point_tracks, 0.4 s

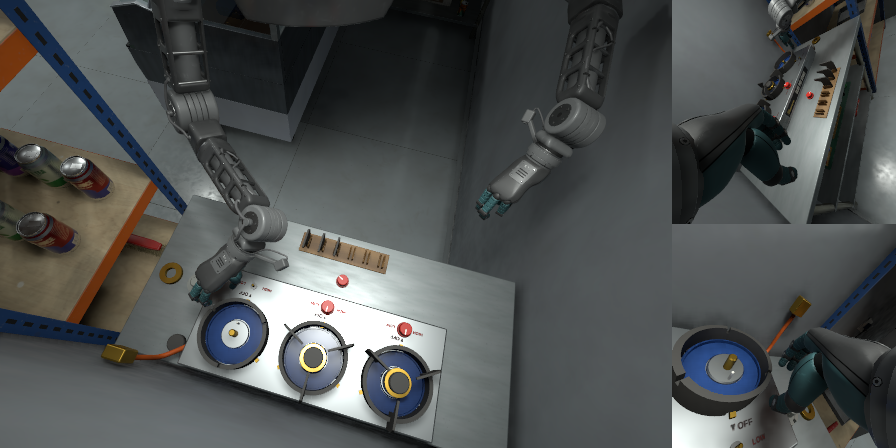R -265 155 757, -25 53 81, -78 39 -50, 48, tips 15 16 124, 23 77 125, 6 80 125, -10 40 67. L 360 -41 761, 7 52 85, 82 -51 25, 36, tips 15 -22 124, 24 -72 126, 7 -72 126, -10 -40 66. Base. Camera 917, 4 -41 -91
0: (217.0, 269.2, 0.659)
1: (232.7, 283.9, 0.773)
2: (204.5, 298.4, 0.740)
3: (0.015, 0.016, 0.124)
4: (0.023, 0.077, 0.125)
5: (0.006, 0.080, 0.125)
6: (-0.010, 0.040, 0.067)
10: (511.7, 170.7, 0.659)
11: (500.2, 199.0, 0.768)
12: (483.0, 211.1, 0.754)
13: (0.015, -0.022, 0.124)
14: (0.024, -0.072, 0.126)
15: (0.007, -0.072, 0.126)
16: (-0.010, -0.040, 0.066)
base: (0.000, 0.000, 0.000)

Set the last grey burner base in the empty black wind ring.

0: (173.7, 258.6, 0.674)
1: (201.7, 271.5, 0.788)
2: (179.5, 280.9, 0.773)
3: (0.016, 0.030, 0.122)
4: (0.023, 0.070, 0.124)
5: (0.006, 0.071, 0.124)
6: (-0.010, 0.040, 0.064)
10: (511.6, 170.7, 0.659)
11: (500.1, 199.1, 0.768)
12: (483.0, 211.1, 0.754)
13: (0.015, -0.021, 0.124)
16: (-0.010, -0.041, 0.066)
